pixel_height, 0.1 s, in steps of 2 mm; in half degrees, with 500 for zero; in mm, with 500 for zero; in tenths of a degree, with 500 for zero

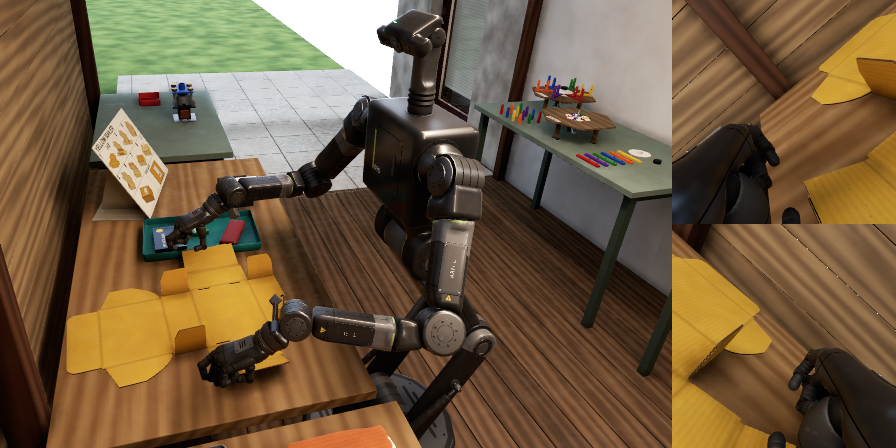R -399 860 1346, -23 97 -13, -86 -26 -45, 30, tips 16 16 107, 16 78 108, 6 44 75, -10 40 66, -21 39 59. L -199 879 859, -26 96 -6, 93 26 25, 29, tips 16 -16 107, 16 -78 108, 6 -43 74, -10 -40 66, -21 -39 60. Base. Camera 1728, 2 48 87, 100 -5 0

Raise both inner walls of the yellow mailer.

R179245431500496500499t501500500i499500500m500500500r500500500l500500500 L223382425500500500499t500501499i500500500m500500501r500500501l500500500
